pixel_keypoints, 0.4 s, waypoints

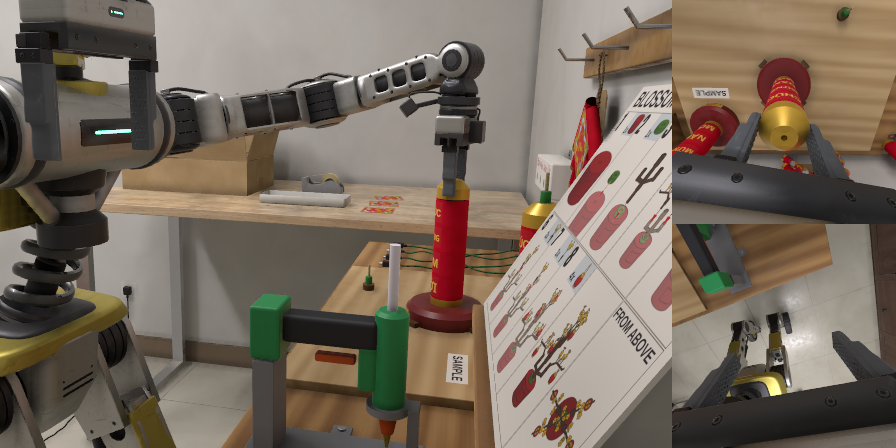R -207 -73 526, -2 98 20, -33 18 -93, 110. L 202 -64 1028, -2 98 20, 42 -18 89, 55. Base. Camera 392, 2 -98 -20

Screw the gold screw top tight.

R257159500 L620338500620439507612448492 B500500500
